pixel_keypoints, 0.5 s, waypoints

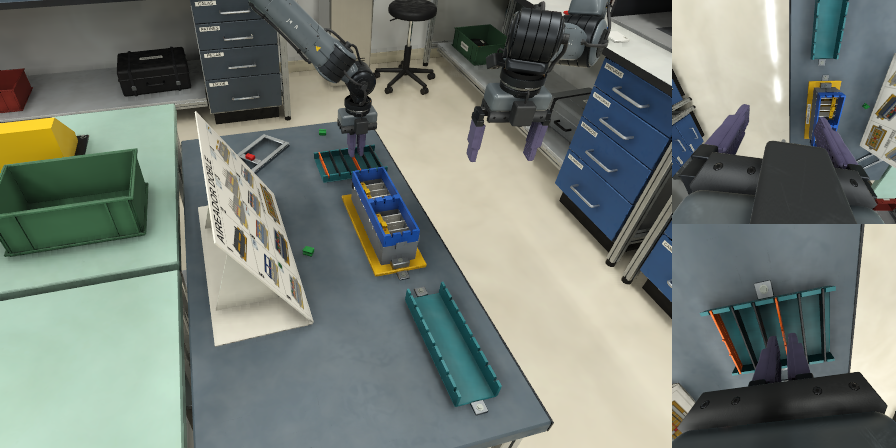R 54 -201 1309, -1 74 68, 97 -16 19, 14. L 296 -129 857, -1 74 67, -100 2 -4, 94. Base. Camera 1631, 1 -74 -67

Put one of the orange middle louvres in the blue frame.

R519345515512403514524400514 L681299500 B500500500
